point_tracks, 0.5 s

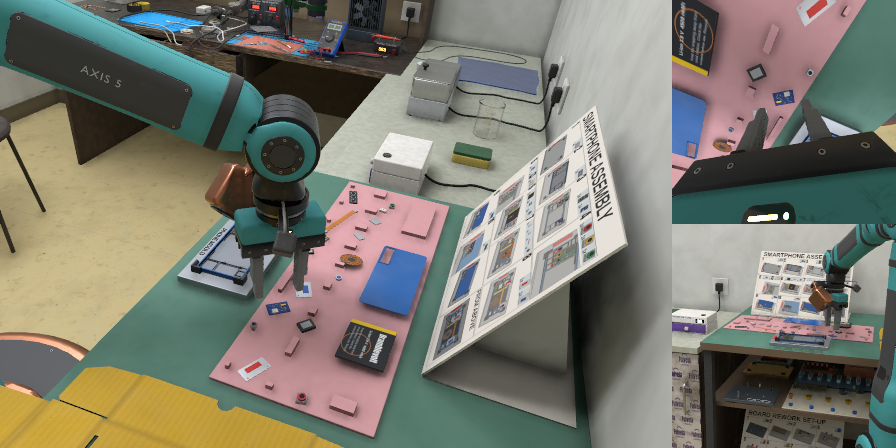R -81 85 720, -9 82 56, -93 13 -34, 47. Camera 523, 9 -83 -55
0: (279.8, 212.0, 0.653)
1: (300.2, 279.2, 0.731)
2: (254.0, 287.4, 0.708)

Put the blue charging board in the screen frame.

0: (279.7, 213.7, 0.649)
1: (300.5, 281.9, 0.726)
2: (253.6, 289.2, 0.705)
